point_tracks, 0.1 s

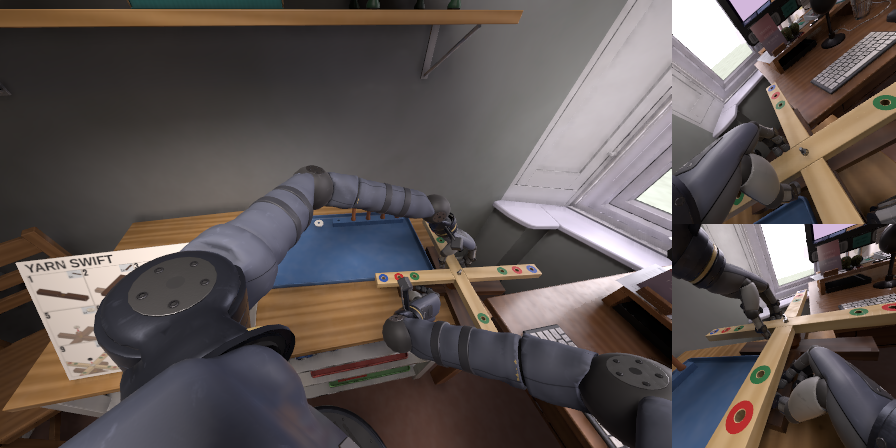R 238 194 674, -1 -12 99, 100 -3 1, 1, tips 19 34 124, 17 56 124, 6 44 73, -10 41 65, -21 39 58. L 352 120 675, 1 78 63, -100 4 -4, 45, tips 15 -17 125, 23 -77 125, 6 -77 125, -10 -41 65, -22 -39 59. Base. Head 46 44. Camera 639, 0 -72 -69
0: (431.8, 307.2, 0.554)
1: (410.7, 287.7, 0.674)
2: (417.6, 287.5, 0.674)
3: (0.019, 0.034, 0.124)
4: (0.017, 0.056, 0.124)
5: (0.006, 0.044, 0.073)
6: (-0.010, 0.041, 0.065)
7: (-0.021, 0.039, 0.058)
10: (466.1, 232.7, 0.600)
11: (441.1, 263.1, 0.674)
12: (462.3, 262.2, 0.677)
13: (0.015, -0.017, 0.125)
14: (0.023, -0.077, 0.125)
15: (0.006, -0.077, 0.125)
16: (-0.010, -0.041, 0.065)
17: (-0.022, -0.039, 0.059)
base: (0.000, 0.000, 0.000)
head: (0.803, 0.763)

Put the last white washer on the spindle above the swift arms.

0: (430.5, 308.8, 0.561)
1: (408.7, 290.0, 0.681)
2: (417.1, 289.8, 0.681)
3: (0.015, 0.032, 0.124)
4: (0.015, 0.061, 0.125)
10: (467.2, 230.8, 0.597)
11: (442.0, 261.6, 0.671)
12: (463.2, 260.7, 0.673)
13: (0.015, -0.016, 0.125)
14: (0.024, -0.077, 0.125)
16: (-0.010, -0.041, 0.066)
17: (-0.021, -0.039, 0.059)
